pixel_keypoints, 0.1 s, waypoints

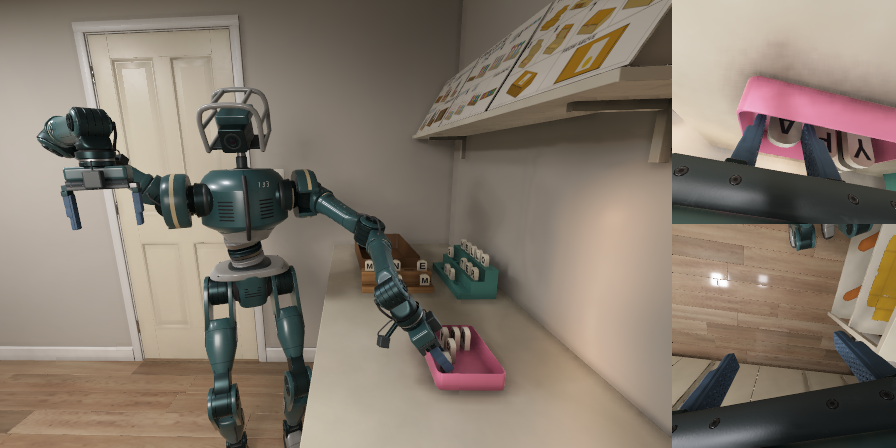R -506 -6 678, 3 98 22, 95 -9 30, 110. L 253 316 713, 62 77 14, 4 -21 98, 41. Base. Camera 1315, -2 -98 -21

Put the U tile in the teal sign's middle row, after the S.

R264413500 L569628490595672493603696493 B500500499
